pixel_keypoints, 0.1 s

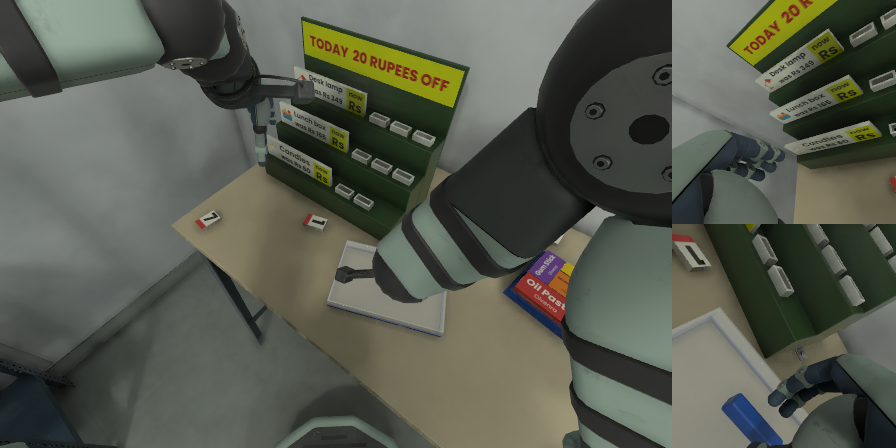R 106 91 567, 0 63 78, 28 -75 60, 31, tips 13 18 104, 20 60 106, 5 61 105, -8 34 55. L -107 -131 469, 0 62 79, 4 79 -62, 81, tips 13 10 103, 18 -89 104, 3 -89 105, -11 -90 102. Base. Camera 568, 0 -62 -79

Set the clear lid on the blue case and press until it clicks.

R565519528553588530556560519t500505500i500494500m500497500r500500501 L412247500 B500500500
